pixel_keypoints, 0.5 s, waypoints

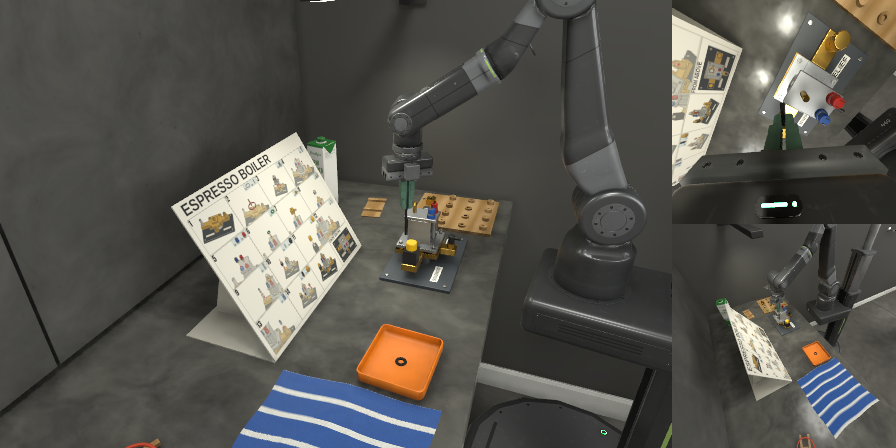R 172 -51 1132, 5 89 46, 98 -12 14, 4. Base. Camera 664, -4 -88 -46

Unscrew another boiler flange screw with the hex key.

R567404508562471515567475502 B500500500
